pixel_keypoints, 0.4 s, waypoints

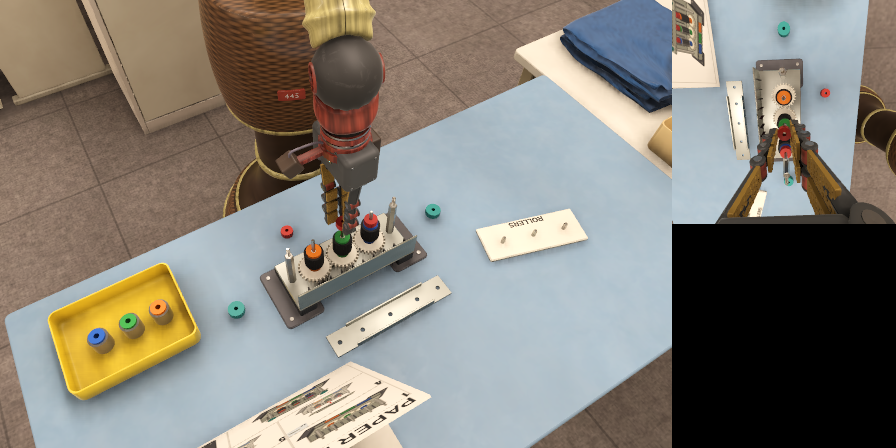R 12 -11 824, 0 57 82, -51 -71 49, 19. Base. Camera 817, 0 -57 -82

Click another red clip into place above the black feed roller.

R508415504512502506501480502 B500500500
